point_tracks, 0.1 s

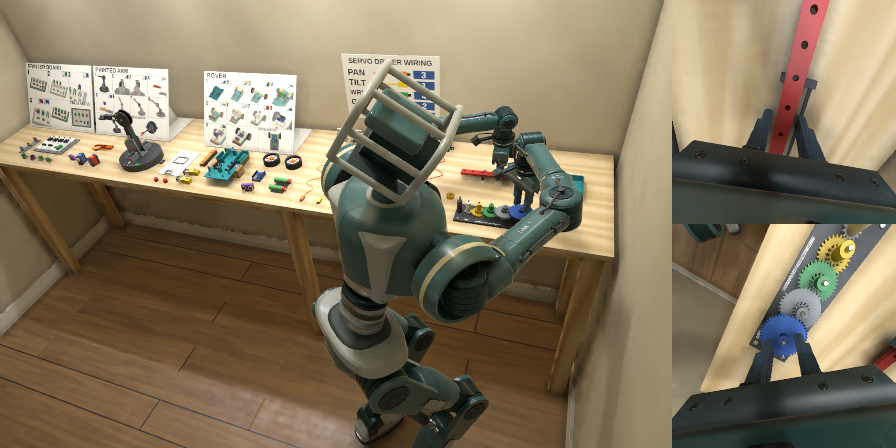R 547 -58 1471, 13 75 65, -39 -56 73, 30. L 545 -167 1664, 13 74 66, 36 -65 66, 33. Base. Camera 1067, -14 -74 -66
0: (525.8, 169.8, 1.393)
1: (526.8, 207.9, 1.453)
2: (515.4, 198.8, 1.489)
10: (501.9, 142.3, 1.585)
11: (500.0, 168.2, 1.682)
12: (497.6, 177.5, 1.647)
base: (0.000, 0.000, 0.000)

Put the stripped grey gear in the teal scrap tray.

0: (525.3, 173.4, 1.401)
1: (526.3, 211.0, 1.461)
2: (515.0, 201.9, 1.497)
10: (502.4, 138.2, 1.575)
11: (500.4, 164.5, 1.672)
12: (498.0, 173.9, 1.637)
